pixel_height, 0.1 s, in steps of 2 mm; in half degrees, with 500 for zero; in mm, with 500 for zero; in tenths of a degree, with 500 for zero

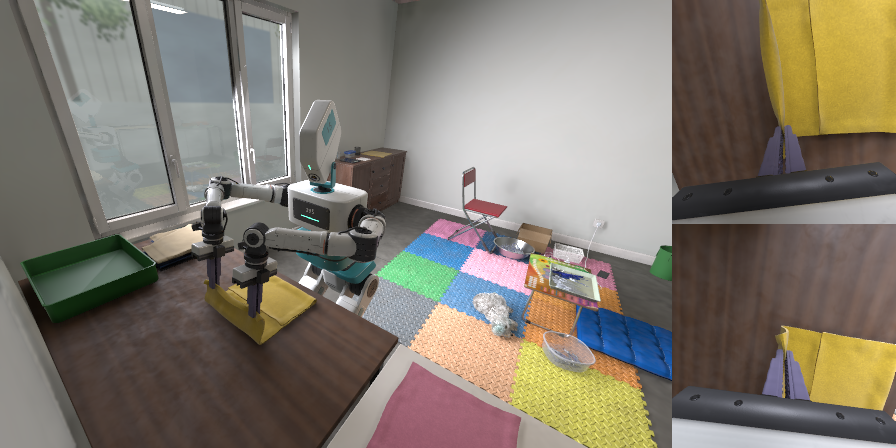R -413 622 822, -8 99 -10, 61 13 79, 5. L -235 621 686, -9 99 -11, 60 14 79, 5. Base. Camera 1478, 1 41 91, 100 -3 0

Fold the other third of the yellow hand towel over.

R213283428499500500501 L254310429500500500501 B448500501
